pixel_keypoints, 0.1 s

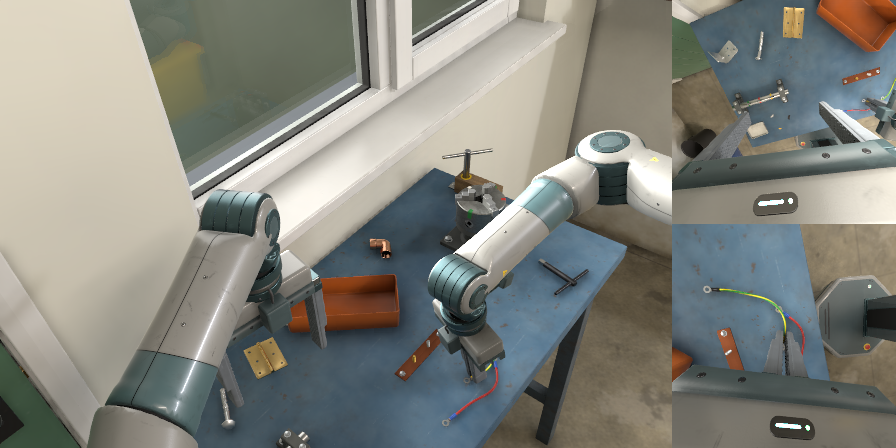R 248 260 1025, 27 67 69, 42 56 -71, 5. L -79 194 798, 9 75 65, 78 -46 42, 128. Camera 903, -9 -75 -65

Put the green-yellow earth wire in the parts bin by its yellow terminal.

R631665500633709502644728498 L427624500484666500396757500
